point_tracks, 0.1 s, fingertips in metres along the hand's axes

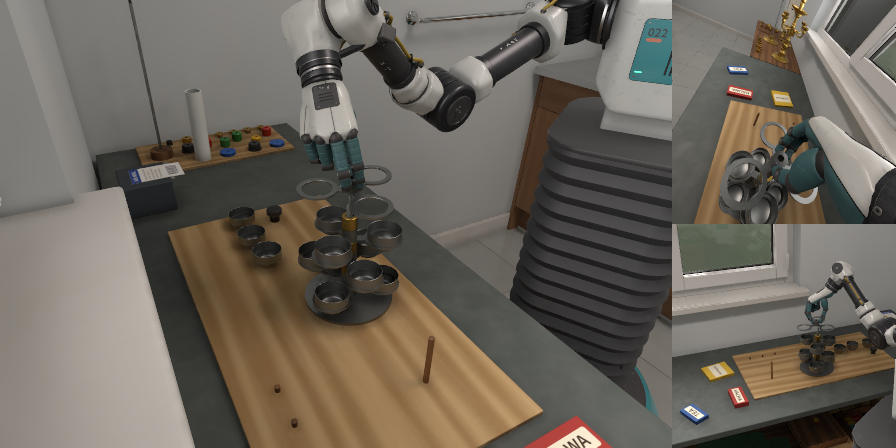R 22 -68 686, 19 83 52, 5 52 -85, 16, tips 15 31 124, 24 63 125, 6 61 124, -10 43 56, -22 42 51. Base. Camera 1320, 0 -85 -52
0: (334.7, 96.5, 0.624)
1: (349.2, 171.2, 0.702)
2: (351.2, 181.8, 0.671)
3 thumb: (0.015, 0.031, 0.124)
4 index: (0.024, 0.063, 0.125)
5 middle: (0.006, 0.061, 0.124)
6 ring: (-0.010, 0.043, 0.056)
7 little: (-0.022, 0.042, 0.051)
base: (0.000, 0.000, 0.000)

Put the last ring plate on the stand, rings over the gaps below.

0: (332.0, 98.9, 0.632)
1: (346.8, 174.3, 0.704)
2: (348.4, 180.5, 0.686)
3 thumb: (0.018, 0.050, 0.118)
4 index: (0.021, 0.051, 0.121)
5 middle: (0.006, 0.054, 0.121)
6 ring: (-0.011, 0.043, 0.056)
7 little: (-0.022, 0.041, 0.051)
